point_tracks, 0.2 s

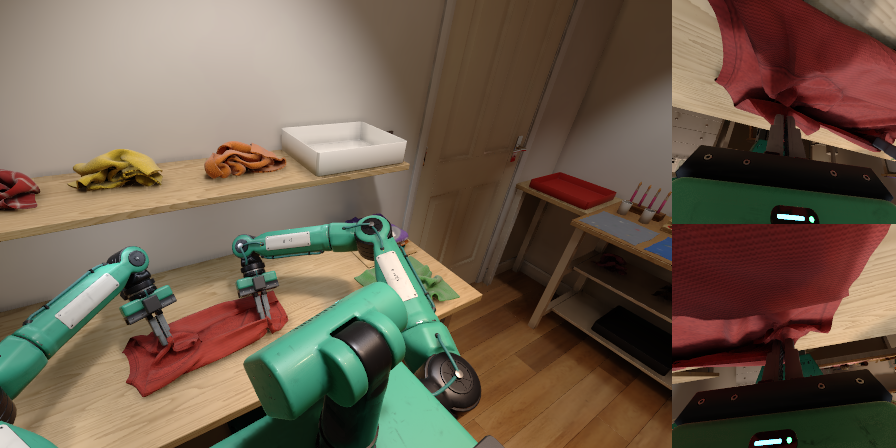R -199 264 949, 29 94 -18, 89 -19 42, 4. L -420 285 832, 41 91 7, 66 -35 66, 3. Base. Camera 757, 7 -86 -51
0: (254.1, 275.2, 0.970)
1: (260.3, 317.7, 0.943)
2: (268.7, 315.1, 0.954)
10: (143.2, 294.8, 0.824)
11: (169.7, 335.4, 0.840)
12: (160.4, 340.8, 0.824)
base: (0.000, 0.000, 0.000)

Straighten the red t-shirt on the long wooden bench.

0: (253.6, 275.9, 0.985)
1: (259.6, 317.7, 0.949)
2: (268.4, 315.0, 0.960)
10: (142.1, 295.0, 0.840)
11: (169.6, 334.3, 0.853)
12: (159.6, 340.2, 0.835)
